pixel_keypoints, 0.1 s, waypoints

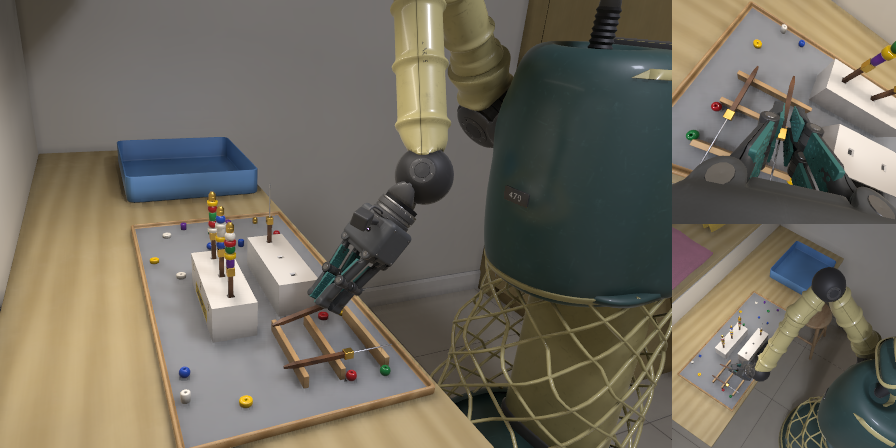R -10 108 819, -62 79 7, -51 -47 72, 11. Camera 499, 6 -92 -38

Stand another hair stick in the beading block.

R527480494490582520482571506
